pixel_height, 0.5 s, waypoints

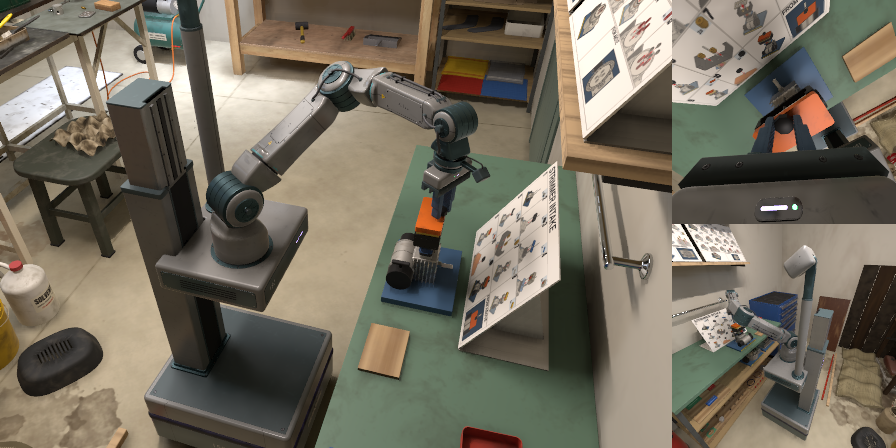R 239 762 981, 0 100 2, -74 1 -67, 26. Base. Camera 987, 0 63 77, 100 0 0

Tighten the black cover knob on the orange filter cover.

R441209226499499500515 B500500500
